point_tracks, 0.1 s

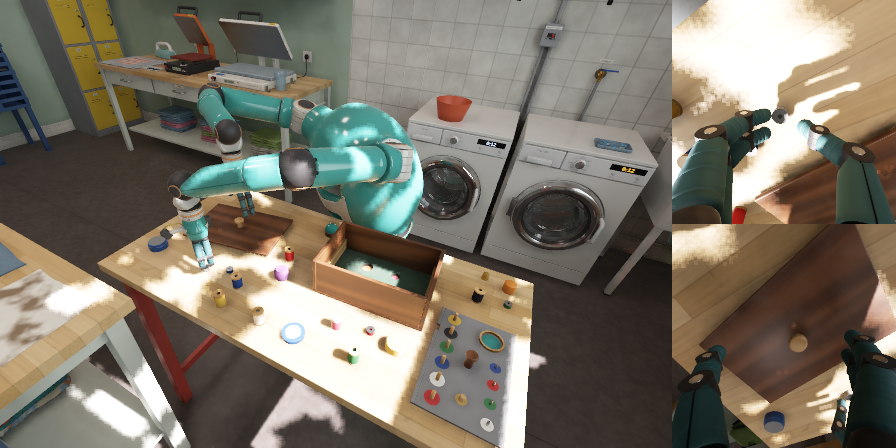R -316 -73 1085, -3 81 58, 60 48 -64, 126, tips 0 -75 146, 12 74 147, -12 74 147. L -375 99 943, -1 83 56, -52 -49 70, 28, tips 0 23 145, 12 -22 146, -12 -22 146. Base. Camera 679, 3 -81 -58
0: (232.9, 167.3, 1.015)
1: (229.5, 191.2, 1.132)
2: (247.8, 211.0, 1.038)
3: (0.000, -0.075, 0.146)
4: (0.012, 0.074, 0.147)
5: (-0.012, 0.074, 0.147)
10: (193.4, 223.0, 0.876)
11: (201.0, 253.2, 0.960)
12: (205.1, 262.7, 0.926)
13: (0.000, 0.023, 0.145)
14: (0.012, -0.022, 0.146)
15: (-0.012, -0.022, 0.146)
base: (0.000, 0.000, 0.000)

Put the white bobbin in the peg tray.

0: (232.8, 167.3, 1.015)
1: (229.4, 191.3, 1.132)
2: (247.7, 211.0, 1.038)
10: (193.2, 223.9, 0.876)
11: (200.8, 254.1, 0.960)
12: (204.8, 263.4, 0.927)
13: (0.000, 0.022, 0.146)
14: (0.012, -0.020, 0.147)
15: (-0.012, -0.020, 0.147)
